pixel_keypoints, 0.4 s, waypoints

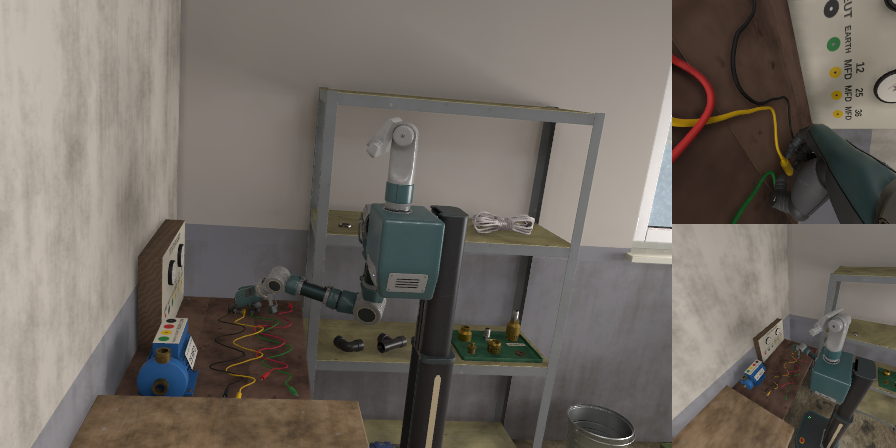R -325 319 2119, -15 63 76, -99 -3 -16, 12, tips 17 28 106, 18 66 107, 6 43 74, -10 40 66, -22 39 60. Base. Camera 851, 8 -97 -24

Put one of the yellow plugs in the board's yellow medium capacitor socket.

R410604500411631500405631500t501505500i501495500m500500500r500500500l500500500
